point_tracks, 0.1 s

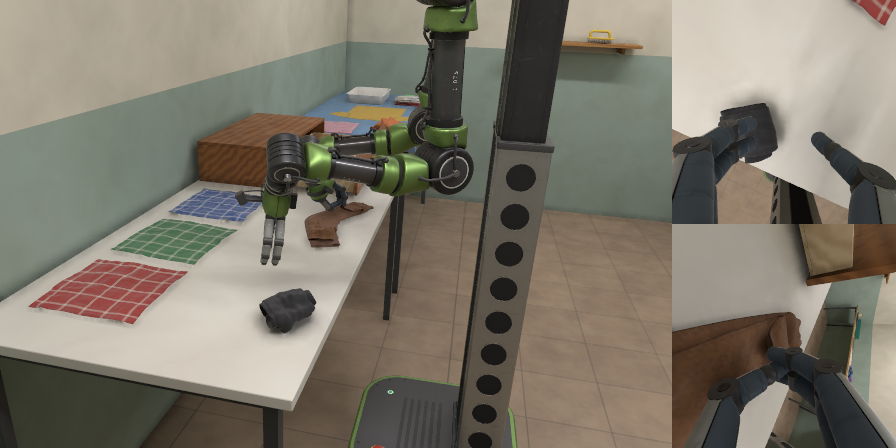R 20 -74 1800, 58 33 74, 43 -90 6, 0, tips 0 0 138, 12 -8 141, -12 -8 141. L -143 56 1215, -17 92 34, -15 -37 92, 59, tips 0 39 146, 12 -38 147, -12 -38 146. Base. Camera 642, 3 -93 -37
0: (318.4, 185.6, 1.711)
1: (339.8, 202.6, 1.800)
2: (342.5, 197.0, 1.801)
3: (0.000, 0.000, 0.138)
4: (0.012, -0.008, 0.141)
5: (-0.012, -0.008, 0.141)
10: (275.7, 196.6, 1.174)
11: (267.6, 241.8, 1.252)
12: (269.2, 257.0, 1.179)
13: (0.000, 0.039, 0.146)
14: (0.012, -0.038, 0.147)
15: (-0.012, -0.038, 0.146)
base: (0.000, 0.000, 0.000)

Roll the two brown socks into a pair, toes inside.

0: (321.8, 179.4, 1.714)
1: (340.7, 200.8, 1.800)
2: (344.8, 193.7, 1.804)
3: (0.000, -0.016, 0.141)
4: (0.012, 0.012, 0.149)
5: (-0.012, 0.012, 0.149)
10: (275.8, 196.5, 1.174)
11: (267.6, 241.7, 1.252)
12: (269.3, 257.0, 1.179)
